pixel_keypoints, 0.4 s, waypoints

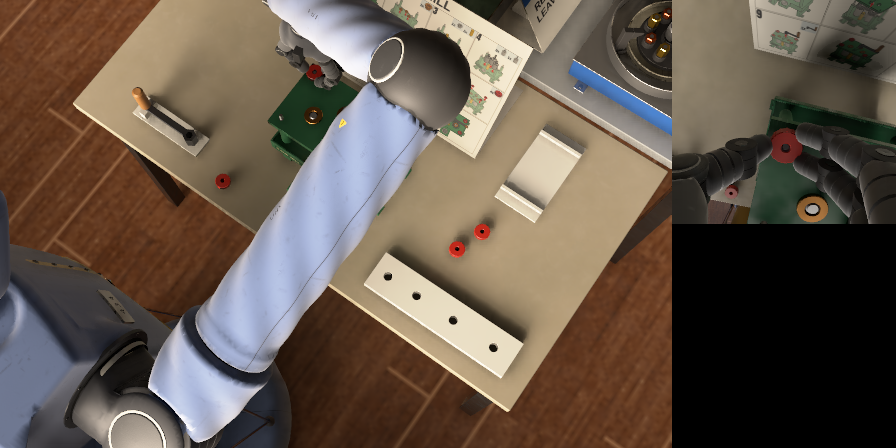R -44 -299 1680, 4 28 96, 90 41 -15, 20, tips 0 -22 176, 15 20 177, -15 20 177. Base. Camera 2509, -5 -27 -96

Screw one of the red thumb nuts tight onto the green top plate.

R473224500476260501479277500t500522490i500486495m500485494 B500500500
